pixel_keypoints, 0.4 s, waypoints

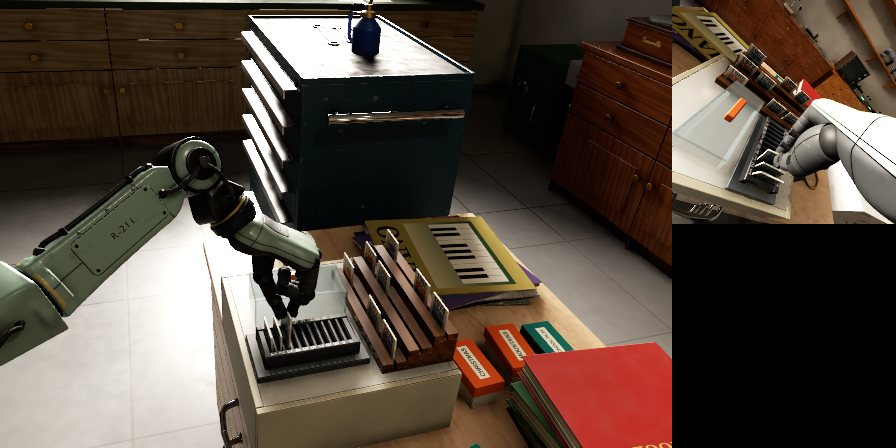R -72 125 886, -1 92 40, 99 -6 16, 0, tips 19 46 149, 22 63 151, 8 53 76, -13 51 67. Base. Camera 771, 7 -86 -51

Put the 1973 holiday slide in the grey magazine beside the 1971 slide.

R451528487444632499458630499t501510497i502489496m500500500r500500500 B500500500
